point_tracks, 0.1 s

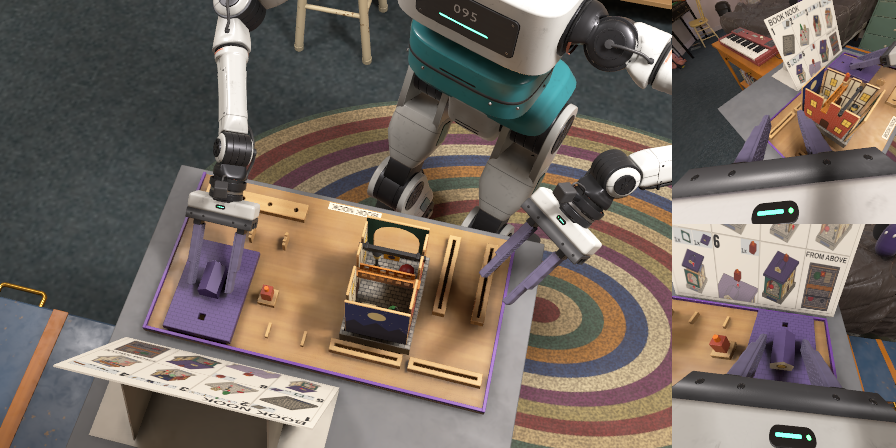R -240 112 1657, -19 96 18, -97 -22 14, 64. L 272 100 1436, -64 69 34, -57 -72 40, 50. Base. Camera 1550, -2 -48 -88
0: (220.5, 221.0, 1.635)
1: (230.9, 286.4, 1.651)
2: (189.3, 276.4, 1.663)
10: (550.5, 233.7, 1.394)
11: (485.1, 267.6, 1.450)
12: (512.0, 299.0, 1.422)
base: (0.000, 0.000, 0.000)

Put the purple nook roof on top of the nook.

0: (220.6, 221.1, 1.635)
1: (221.1, 284.0, 1.654)
2: (199.2, 278.8, 1.660)
10: (550.5, 233.6, 1.394)
11: (485.2, 267.6, 1.450)
12: (512.0, 299.0, 1.422)
